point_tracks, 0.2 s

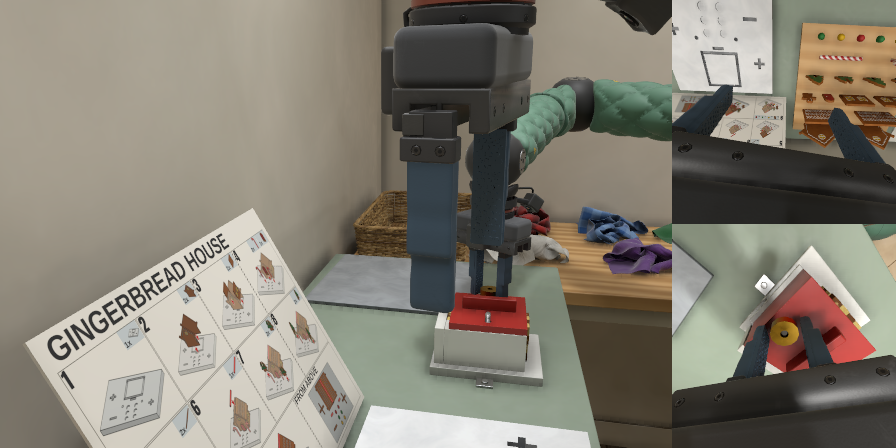R 243 104 994, 2 97 25, 67 17 -72, 37. L 73 15 356, 2 97 25, -43 24 -87, 110. Base. Camera 453, -2 -97 -25
0: (491.6, 215.3, 0.965)
1: (473.4, 284.3, 1.015)
2: (503.5, 293.2, 0.974)
10: (470.2, 29.4, 0.325)
11: (428.8, 287.7, 0.299)
12: (488.1, 222.8, 0.412)
base: (0.000, 0.000, 0.000)

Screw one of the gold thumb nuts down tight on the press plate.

0: (491.8, 215.5, 0.965)
1: (477.8, 285.7, 1.009)
2: (499.1, 292.0, 0.980)
10: (470.0, 29.5, 0.325)
11: (428.7, 287.9, 0.299)
12: (488.1, 222.9, 0.412)
